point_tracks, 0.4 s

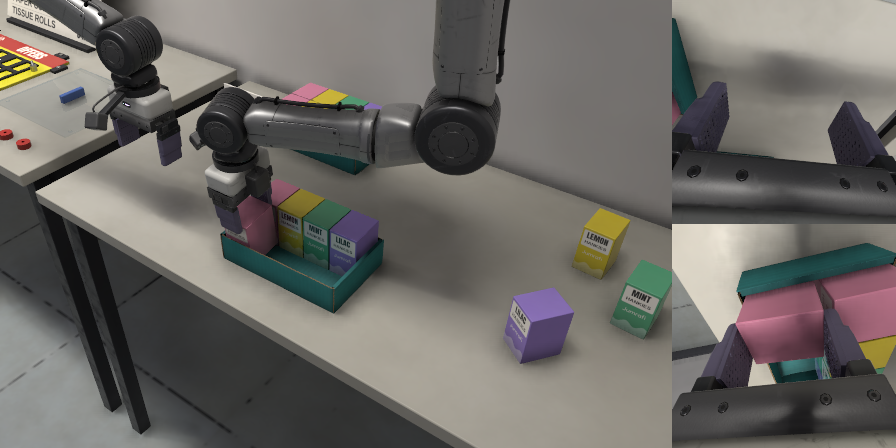R -146 -23 1030, 5 73 68, 56 -59 58, 65. L -313 -132 1062, -1 79 62, -81 -37 45, 94. Base. Camera 715, 1 -79 -62
0: (233.7, 149.2, 0.948)
1: (228.1, 224.3, 1.005)
2: (261.8, 194.3, 1.055)
10: (135.3, 77.6, 0.988)
11: (125.6, 133.8, 1.088)
12: (171.9, 154.9, 1.037)
base: (0.000, 0.000, 0.000)

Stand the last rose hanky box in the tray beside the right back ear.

0: (233.6, 150.1, 0.949)
1: (225.0, 227.8, 1.002)
2: (264.7, 192.4, 1.060)
10: (135.4, 77.6, 0.988)
11: (125.8, 133.9, 1.088)
12: (172.1, 154.9, 1.037)
